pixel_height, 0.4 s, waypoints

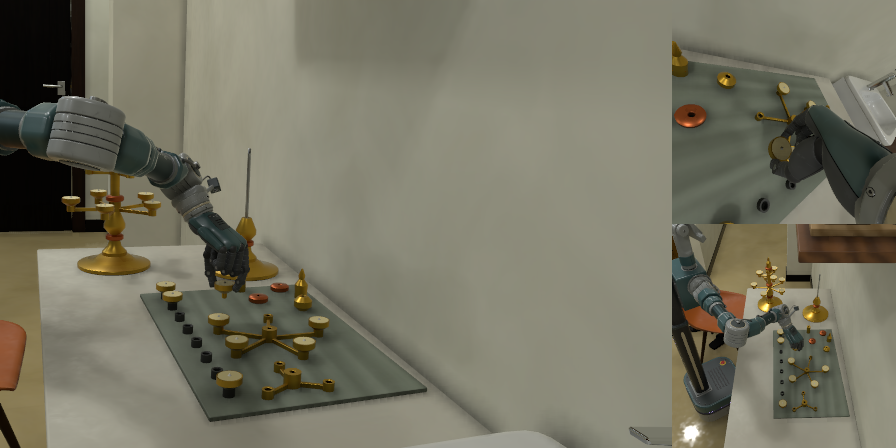R -183 408 1326, 0 100 0, 93 1 -38, 22, tips 15 20 124, 15 70 125, 7 45 63, -10 42 56, -22 42 51. Base. Camera 495, 1 20 98, 100 -7 0

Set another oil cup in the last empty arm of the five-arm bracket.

R262291073500492499485t501514497i501487497m500500500r500500500l500500500 B500500500
